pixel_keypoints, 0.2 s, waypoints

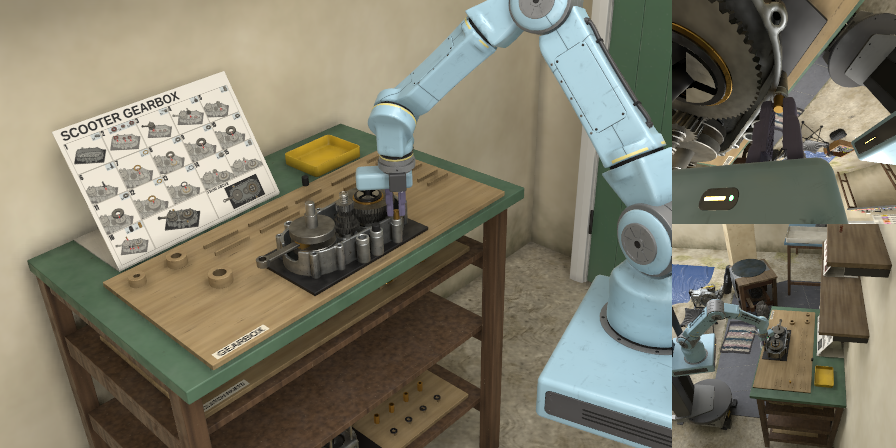R 121 -30 1548, 8 86 50, 100 -5 -7, 10. Camera 847, -8 -86 -50

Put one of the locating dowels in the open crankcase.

R559395503555479502568478502
